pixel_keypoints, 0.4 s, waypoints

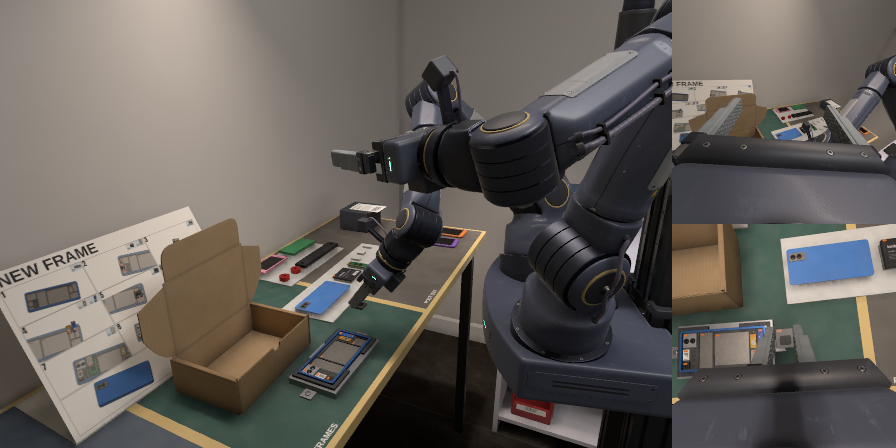R 48 158 970, -48 69 54, 49 -30 82, 24. L 56 -101 609, -48 -19 86, 86 -29 42, 110. Camera 549, -4 -95 -32

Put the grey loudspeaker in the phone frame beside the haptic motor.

R553592447518653452526639449 L600393499578371500499402499
